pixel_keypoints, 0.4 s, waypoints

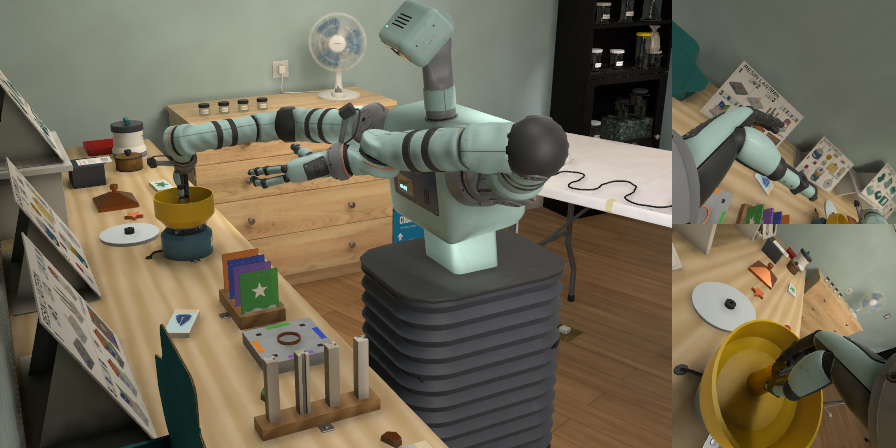R -401 -68 2064, 2 94 33, -16 -33 93, 23, tips 16 22 105, 18 57 105, 4 57 105. L -109 -112 1403, -64 -20 74, 70 -53 47, 81, tips 13 10 103, 18 -89 104, 3 -89 105. Base. Camera 783, -2 -94 -34

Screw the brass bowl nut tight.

R345393500351462499347455501t500498500i500503500m500504500 L481419500460383500418425500 B500500500
